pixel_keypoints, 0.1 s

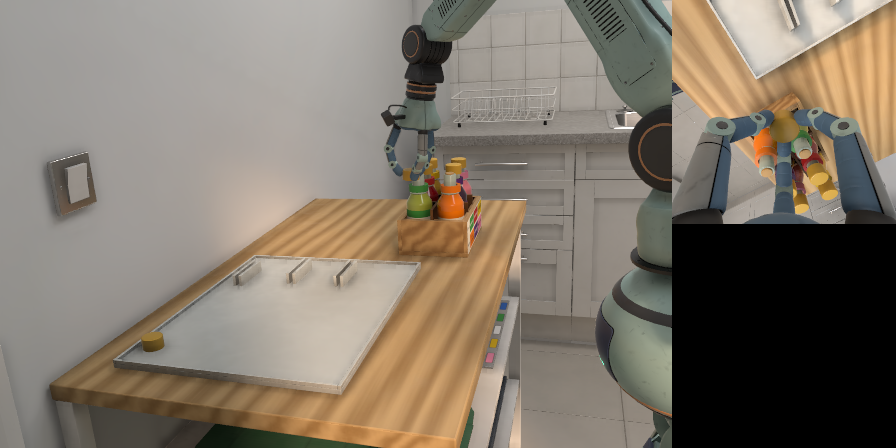R 154 -108 1349, -8 94 33, -22 -34 91, 29, tips 0 -21 146, 19 11 146, -20 12 146. Base. Camera 478, -8 -96 -28

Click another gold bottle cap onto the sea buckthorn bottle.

R602317513597407518591400508t500517492i480489489m519486489 B500500500
